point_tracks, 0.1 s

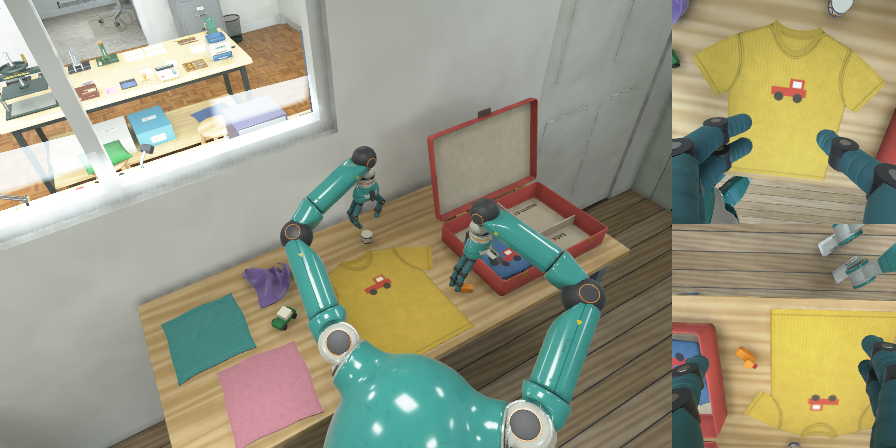R 401 142 1344, 9 73 68, -85 42 -34, 126, tips 0 -75 146, 12 74 147, -12 74 147. L 102 -19 1505, 8 73 67, 84 -41 35, 55, tips 0 37 145, 12 -35 147, -12 -35 147. Base. Camera 1334, -9 -74 -67
0: (478.3, 242.8, 1.262)
1: (491.9, 260.7, 1.368)
2: (454.4, 283.5, 1.319)
3: (0.000, -0.075, 0.146)
4: (0.012, 0.074, 0.147)
5: (-0.012, 0.074, 0.147)
10: (364.8, 188.3, 1.424)
11: (375.7, 212.6, 1.518)
12: (356.7, 222.0, 1.492)
13: (0.000, 0.037, 0.145)
14: (0.012, -0.035, 0.147)
15: (-0.012, -0.035, 0.147)
base: (0.000, 0.000, 0.000)

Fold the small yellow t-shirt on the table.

0: (478.5, 242.8, 1.263)
1: (492.2, 260.8, 1.368)
2: (454.6, 283.5, 1.319)
10: (365.1, 188.3, 1.424)
11: (376.0, 212.6, 1.518)
12: (356.9, 222.1, 1.492)
14: (0.012, -0.036, 0.146)
15: (-0.012, -0.036, 0.146)
base: (0.000, 0.012, -0.035)
